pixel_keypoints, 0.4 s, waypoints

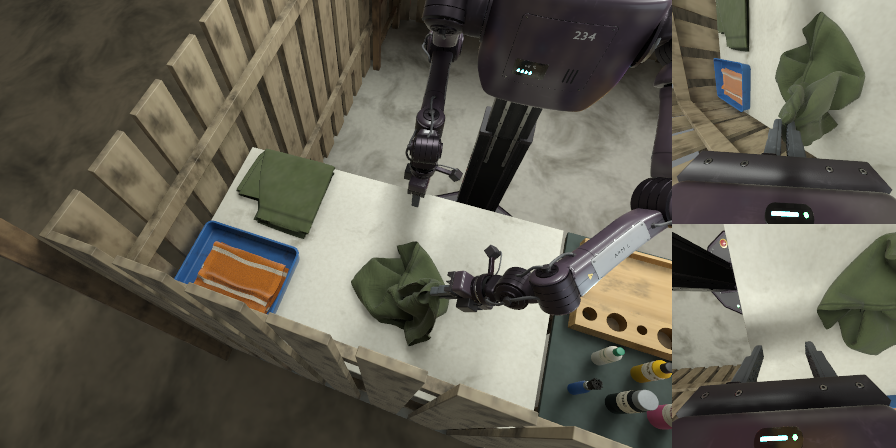R 240 -89 1189, 9 45 89, -35 85 -39, 60. L 245 166 990, -55 18 82, 78 47 42, 6. Base. Camera 1211, -9 -45 -89

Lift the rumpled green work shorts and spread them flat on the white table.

R585418500 L668639570640648570630641575 B500500500
